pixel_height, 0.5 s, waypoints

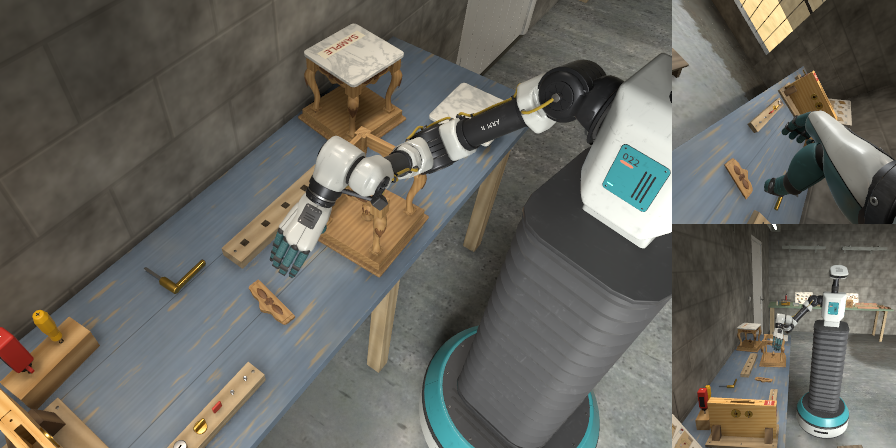R -73 978 686, -24 96 12, -43 0 -90, 75, tips 15 2 125, 21 91 126, 4 92 125, -13 92 121, -27 90 109. Base. Camera 1268, 0 79 62, 100 0 0

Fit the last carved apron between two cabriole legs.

R300252290499500500501t500500500i500501500m500500500r500501500l499503499 B499499499
